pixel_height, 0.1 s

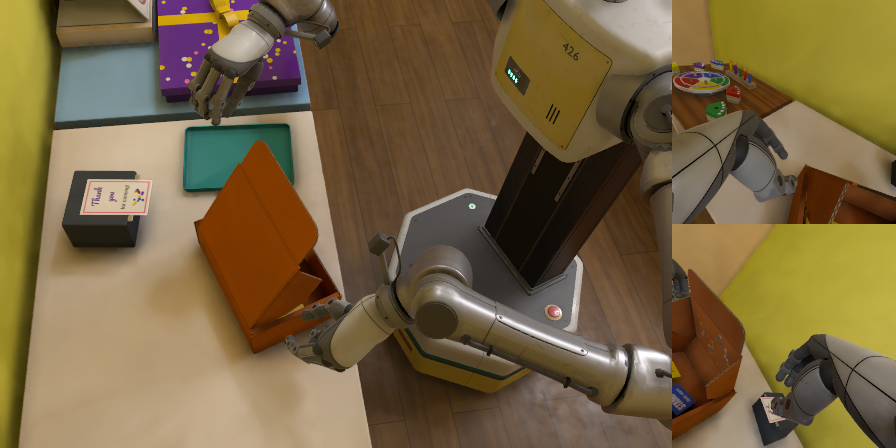R -145 790 729, -35 87 -35, -50 -49 -71, 24, tips 15 31 134, 25 71 135, 7 72 135, -11 73 131. L -4 876 390, -59 70 41, 47 -11 87, 15, tips 15 -29 134, 16 -73 135, 7 -47 80, -11 -44 71. Base. Camera 1016, 5 84 55, 100 -5 0

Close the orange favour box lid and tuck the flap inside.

R221110237512486508504t500497501i500502500m500501500r500501500 L290329143503505499499t499500499i500500500m500500500r500500500 B500500500
